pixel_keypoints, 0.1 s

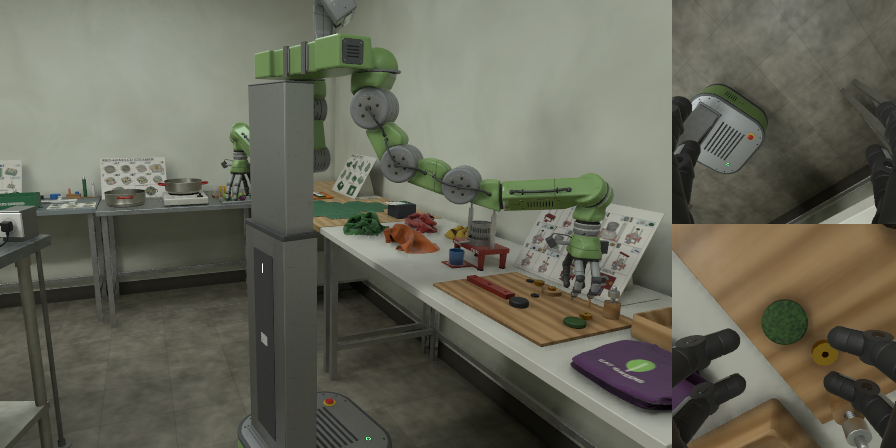R 613 170 1244, -2 98 22, 20 -21 96, 58, tips 18 -37 137, 18 37 137, -18 37 137, -18 -37 137. L -396 -122 2060, -1 98 22, 36 -20 91, 126, tips 18 74 147, 18 -74 147, -18 -74 147, -18 74 147. Base. Camera 530, 1 -98 -22

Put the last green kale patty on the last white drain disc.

R743555509745630511731615506t500500500i500500499m500500499r500500499 L405412500 B500500500
